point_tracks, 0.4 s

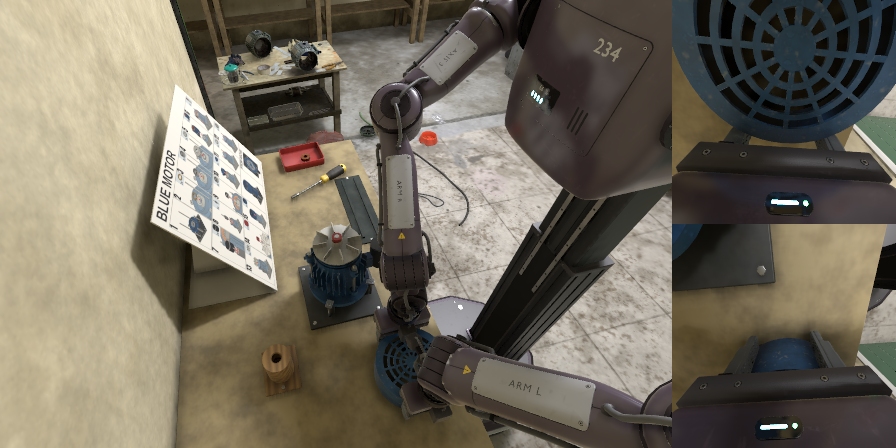R 144 265 829, 2 66 75, 97 -20 14, 70. L 184 380 726, 4 66 75, 97 -21 14, 70. Base. Camera 821, -3 -66 -75
0: (401.8, 311.5, 0.738)
1: (377.6, 339.8, 0.823)
2: (413.6, 330.3, 0.836)
10: (433.8, 388.3, 0.636)
11: (443.8, 400.2, 0.732)
12: (403.2, 412.5, 0.720)
base: (0.000, 0.000, 0.000)

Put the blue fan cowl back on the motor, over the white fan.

0: (403.6, 314.4, 0.730)
1: (379.1, 343.1, 0.814)
2: (415.4, 333.7, 0.826)
10: (432.0, 382.6, 0.641)
11: (441.8, 394.9, 0.737)
12: (401.7, 407.0, 0.725)
